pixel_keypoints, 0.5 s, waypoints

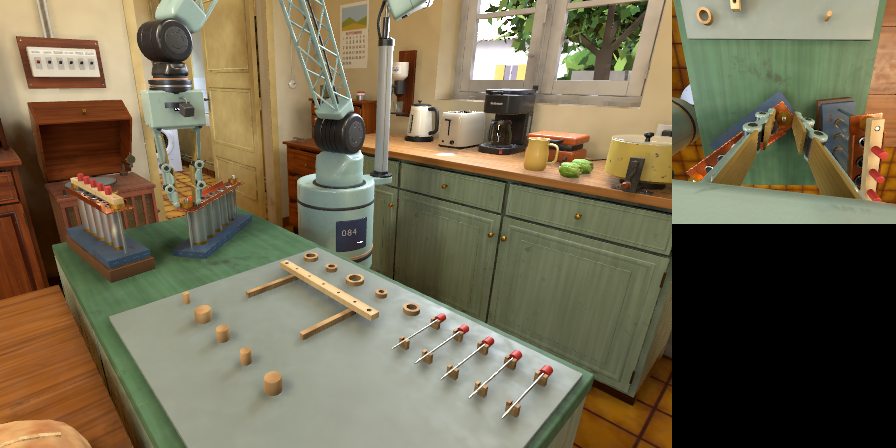R -365 -72 969, 0 94 34, -83 19 -52, 36. Base. Camera 426, 0 -94 -34

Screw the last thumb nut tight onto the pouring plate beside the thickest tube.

R343380500355450511344459488 B500500500
